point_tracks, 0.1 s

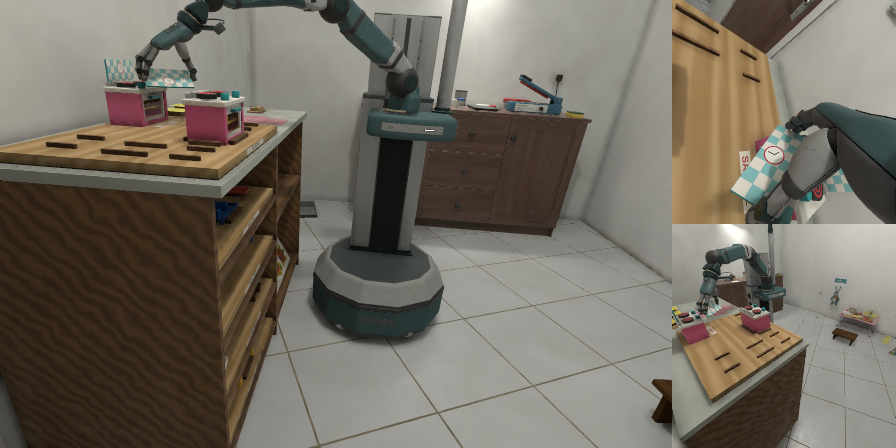R -446 -390 1017, -20 84 51, -76 20 -62, 96, tips 15 -19 119, 21 109 122, 4 112 123. Base. Camera 1012, 6 -92 -39
0: (166.4, 27.2, 0.955)
1: (189.2, 77.5, 1.052)
2: (144.2, 75.7, 0.981)
3: (0.015, -0.019, 0.119)
4: (0.021, 0.109, 0.122)
5: (0.004, 0.112, 0.123)
base: (0.000, 0.000, 0.000)

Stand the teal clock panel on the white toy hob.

0: (179.9, 44.0, 0.987)
1: (201.1, 91.4, 1.084)
2: (158.3, 90.7, 1.013)
3: (0.014, -0.018, 0.119)
4: (0.021, 0.108, 0.122)
5: (0.004, 0.108, 0.124)
